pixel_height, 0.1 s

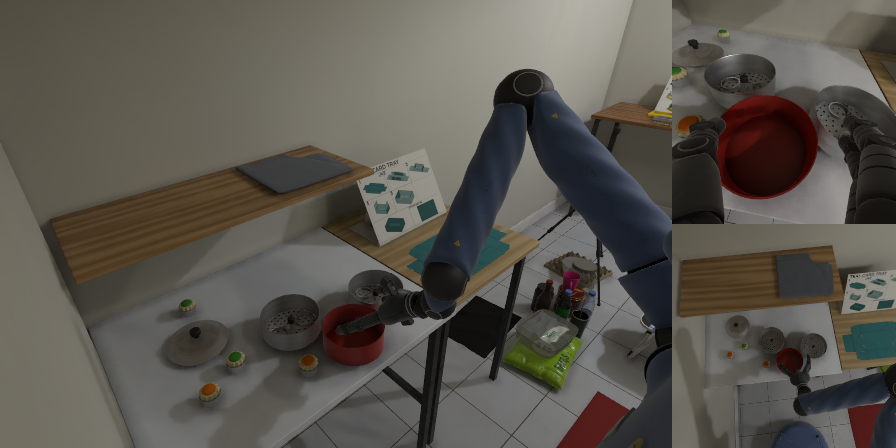R 54 740 827, -57 59 57, 69 -3 73, 152, tips 0 -90 177, 15 88 178, -15 88 178. Base. Camera 851, -2 49 87, 100 3 0

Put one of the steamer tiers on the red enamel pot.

R366303122495494495490t500504500i500488500m500488500 B500500500
